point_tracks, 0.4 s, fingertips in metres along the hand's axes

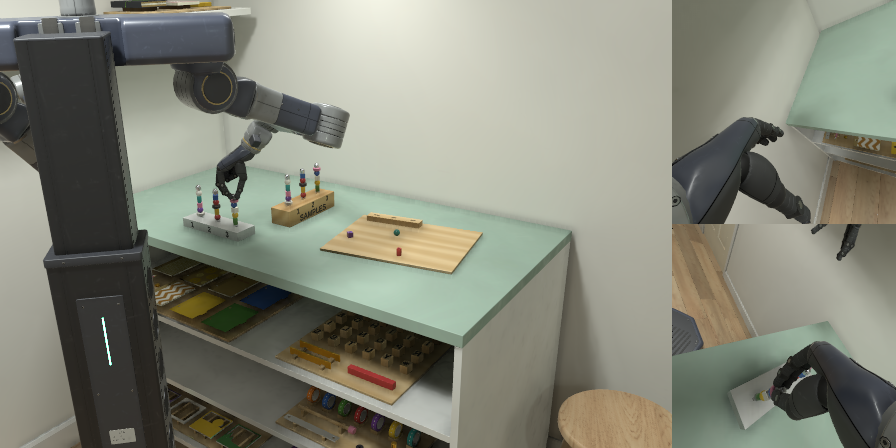R -282 -82 1794, 3 93 36, -100 2 4, 5, tips 17 37 124, 23 53 124, 6 59 126, -10 43 55, -22 41 51. L -712 -169 1703, 2 93 36, 17 35 -92, 96, tips 15 12 123, 21 -106 124, 4 -106 125, -13 -107 122, -28 -104 102. Base. Camera 683, -2 -93 -36
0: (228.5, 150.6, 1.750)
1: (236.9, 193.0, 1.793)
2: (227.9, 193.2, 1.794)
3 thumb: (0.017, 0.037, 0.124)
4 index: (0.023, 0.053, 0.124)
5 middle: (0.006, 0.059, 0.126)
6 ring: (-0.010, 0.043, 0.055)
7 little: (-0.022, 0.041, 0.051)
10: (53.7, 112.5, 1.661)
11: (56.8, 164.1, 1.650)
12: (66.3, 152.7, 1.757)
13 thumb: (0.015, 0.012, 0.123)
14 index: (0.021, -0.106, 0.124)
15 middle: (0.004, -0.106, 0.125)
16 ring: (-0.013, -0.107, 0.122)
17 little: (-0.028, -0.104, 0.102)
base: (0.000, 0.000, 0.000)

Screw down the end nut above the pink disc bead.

0: (228.7, 150.6, 1.750)
1: (234.9, 193.7, 1.788)
2: (229.2, 192.6, 1.798)
3 thumb: (0.015, 0.042, 0.122)
4 index: (0.022, 0.052, 0.124)
5 middle: (0.006, 0.051, 0.123)
6 ring: (-0.010, 0.044, 0.055)
7 little: (-0.021, 0.041, 0.051)
10: (53.7, 112.5, 1.661)
11: (56.9, 164.1, 1.650)
12: (66.4, 152.7, 1.757)
